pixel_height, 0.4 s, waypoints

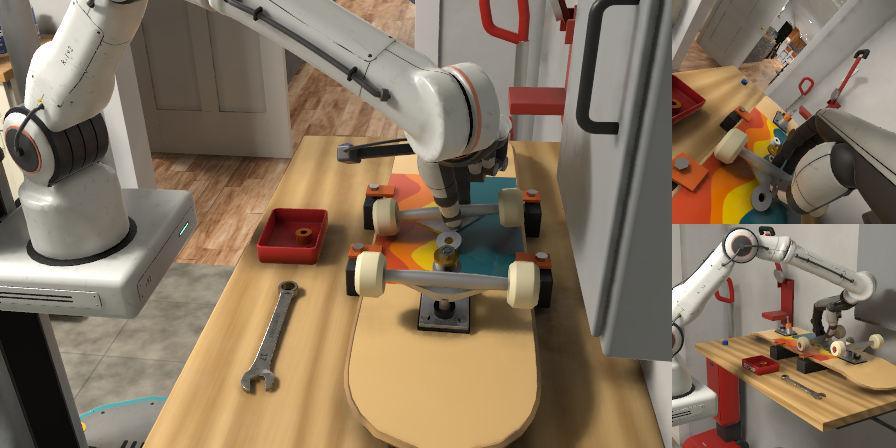R 139 468 849, 17 96 24, 14 -27 95, 13, tips 22 49 176, 33 84 177, 9 84 177, -14 61 80, -31 59 72. Base. Camera 573, -2 50 87, 100 4 0

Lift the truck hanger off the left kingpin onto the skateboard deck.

R453207105500500500507t500496500i500504500m500504500r500500500l501500501 B500500500
